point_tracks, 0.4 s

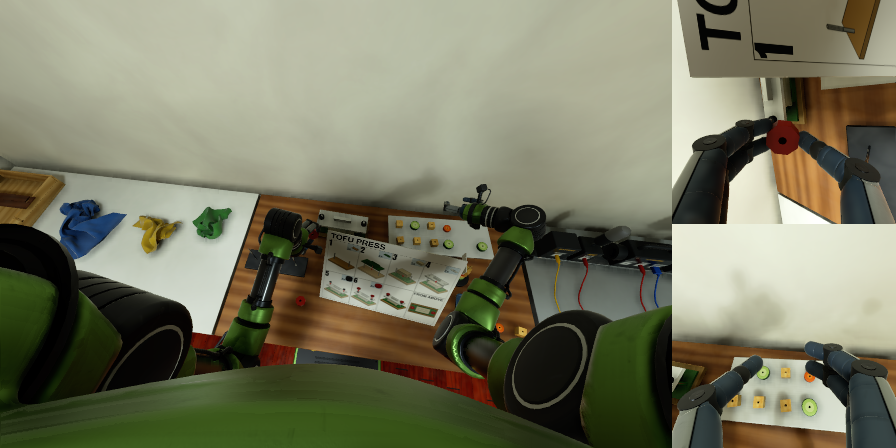R 409 -69 849, -4 -32 95, 100 -4 2, 45, tips 0 -32 145, 12 31 147, -12 31 147. L -79 36 844, 33 -13 93, -33 91 25, 25, tips 0 21 144, 12 -21 146, -12 -21 146. Base. Camera 956, 0 -48 -88
0: (476.2, 212.5, 0.736)
1: (446.5, 203.0, 0.849)
2: (465.5, 202.3, 0.850)
3: (0.000, -0.032, 0.145)
4: (0.012, 0.031, 0.147)
5: (-0.012, 0.031, 0.147)
10: (294.3, 241.0, 0.732)
11: (309.5, 239.8, 0.850)
12: (313.6, 227.8, 0.839)
13: (0.000, 0.021, 0.144)
14: (0.012, -0.021, 0.146)
15: (-0.012, -0.021, 0.146)
base: (0.000, 0.000, 0.000)

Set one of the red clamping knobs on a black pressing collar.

0: (476.2, 212.5, 0.735)
1: (446.4, 203.1, 0.848)
2: (465.6, 202.3, 0.850)
10: (308.5, 215.0, 0.740)
11: (321.5, 213.9, 0.857)
12: (320.3, 205.0, 0.852)
13: (0.000, 0.004, 0.137)
14: (0.012, -0.006, 0.141)
15: (-0.012, -0.005, 0.140)
